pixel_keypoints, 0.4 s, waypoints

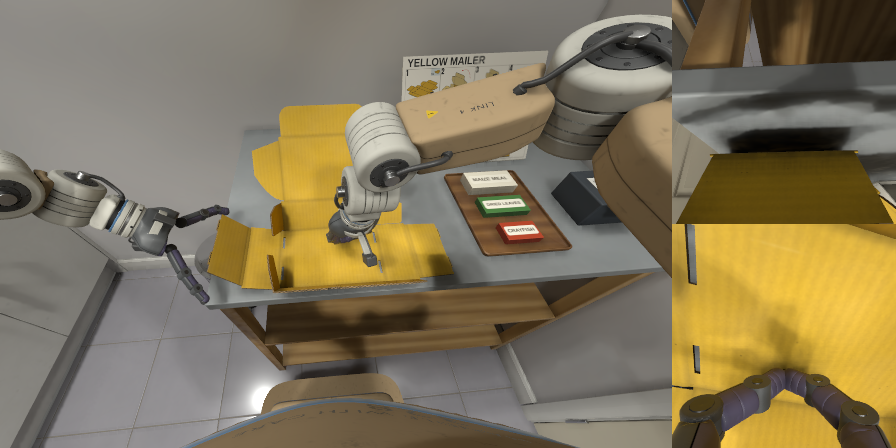R 22 32 568, -10 33 94, -96 22 -18, 0, tips 0 -5 144, 0 4 145. L -230 56 524, 71 40 58, -8 -78 62, 126, tips 0 101 126, 0 -102 129. Base. Head -5 52. Camera 1304, 0 -62 -79

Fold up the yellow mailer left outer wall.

R518496509513522507504525507t500525485i500463474 L359513538421504531413594537t500501500i500500500 B500500500
